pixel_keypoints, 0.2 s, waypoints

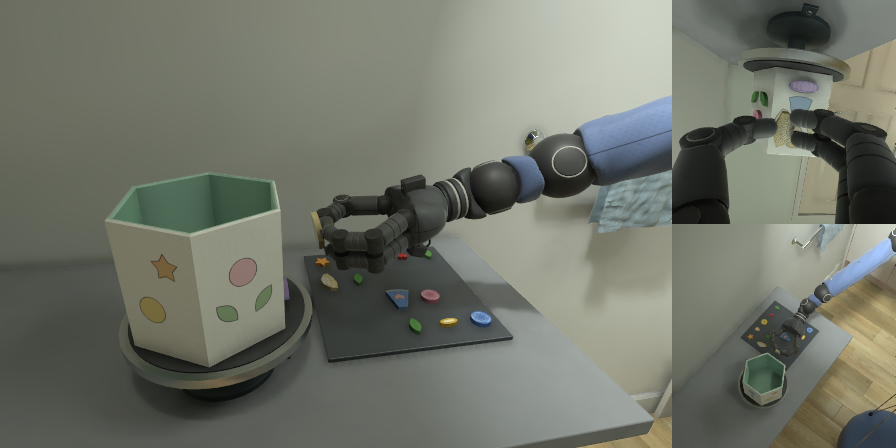R -19 17 526, -95 27 -18, 29 46 -84, 15, tips 0 -19 159, 15 16 159, -15 20 161. Camera 408, 2 -91 -42

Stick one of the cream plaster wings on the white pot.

R564502492479511478481520498t500504497i500498499m500495498
